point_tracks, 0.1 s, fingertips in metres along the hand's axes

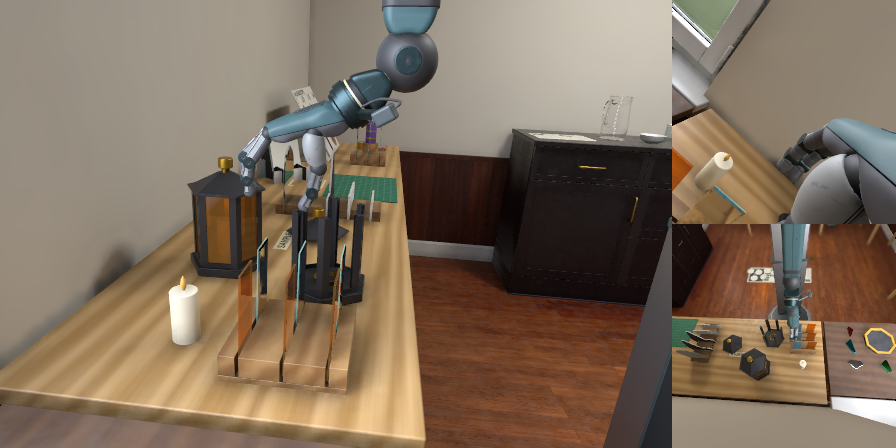R -78 -41 626, -26 91 33, -96 -28 0, 59, tips 15 10 124, 21 84 125, 4 84 125. Base. Camera 1123, 5 -94 -33
0: (298.6, 104.6, 0.587)
1: (305.4, 200.8, 0.626)
2: (249.4, 184.5, 0.626)
3 thumb: (0.015, 0.010, 0.124)
4 index: (0.021, 0.084, 0.125)
5 middle: (0.004, 0.084, 0.125)
base: (0.000, 0.000, 0.000)

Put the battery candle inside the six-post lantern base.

0: (250.5, 103.1, 0.566)
1: (265.8, 202.3, 0.606)
2: (206.0, 188.9, 0.603)
3 thumb: (0.016, 0.010, 0.124)
